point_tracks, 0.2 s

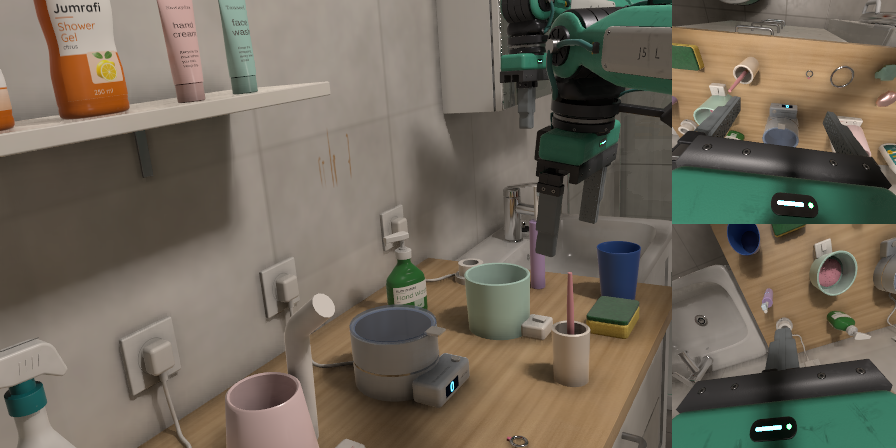R 350 -187 1123, 6 97 23, -70 20 -68, 0. L 273 4 717, 3 92 39, -67 31 -67, 110. Camera 488, -11 -96 -26
0: (526.3, 53.4, 1.096)
1: (528.2, 120.6, 1.130)
2: (522.8, 121.5, 1.117)
10: (581.3, 126.1, 0.670)
11: (543.5, 244.9, 0.673)
12: (589.7, 210.2, 0.761)

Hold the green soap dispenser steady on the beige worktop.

0: (523.0, 57.8, 1.097)
1: (524.3, 124.9, 1.130)
2: (518.7, 125.7, 1.116)
10: (592.1, 140.2, 0.672)
11: (549.2, 256.9, 0.681)
12: (598.1, 221.1, 0.765)
